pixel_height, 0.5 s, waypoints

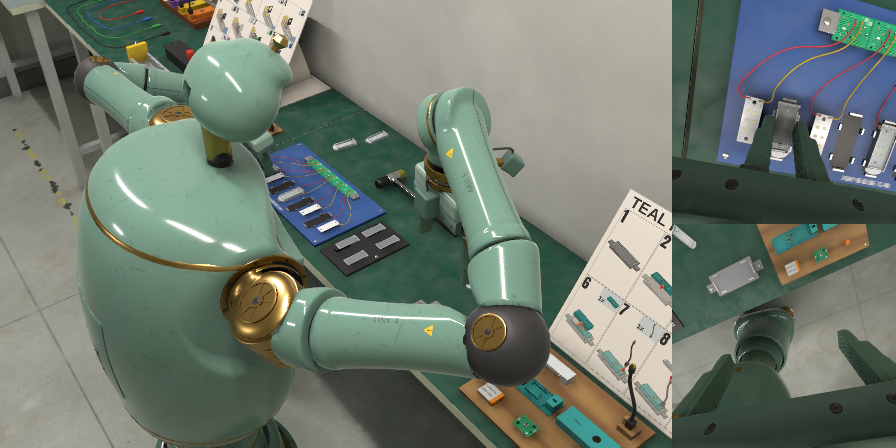R 125 712 817, 0 100 0, 41 0 -91, 110. L -207 1019 1476, 18 98 12, 56 -1 -83, 21. Base. Camera 1041, -3 63 78, 100 4 0

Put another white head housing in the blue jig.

R445248329 L265167023500501500515 B500500500
